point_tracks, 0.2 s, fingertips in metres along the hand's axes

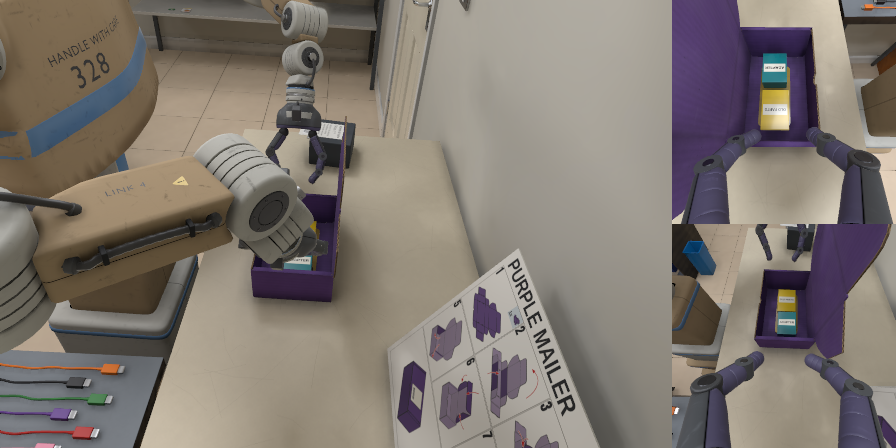R -75 37 698, -4 17 98, 100 7 3, 47, tips 0 -31 146, 0 32 146. L -85 -102 974, -7 98 16, -100 -6 -6, 52, tips 0 34 146, 0 -35 147. Base. Camera 702, 6 -75 -66
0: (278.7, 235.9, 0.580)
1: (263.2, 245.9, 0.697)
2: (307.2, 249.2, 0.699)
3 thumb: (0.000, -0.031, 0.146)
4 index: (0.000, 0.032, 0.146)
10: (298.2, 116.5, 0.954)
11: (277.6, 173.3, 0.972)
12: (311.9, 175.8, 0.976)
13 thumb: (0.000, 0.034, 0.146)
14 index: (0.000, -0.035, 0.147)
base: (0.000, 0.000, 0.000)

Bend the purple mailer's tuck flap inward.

0: (305.6, 237.2, 0.558)
1: (293.9, 226.6, 0.677)
2: (326.1, 229.0, 0.678)
3 thumb: (0.000, -0.021, 0.146)
4 index: (0.000, 0.021, 0.146)
10: (304.4, 94.2, 1.003)
11: (287.5, 148.0, 1.004)
12: (310.8, 150.6, 1.009)
13 thumb: (0.000, 0.022, 0.146)
14 index: (0.000, -0.023, 0.147)
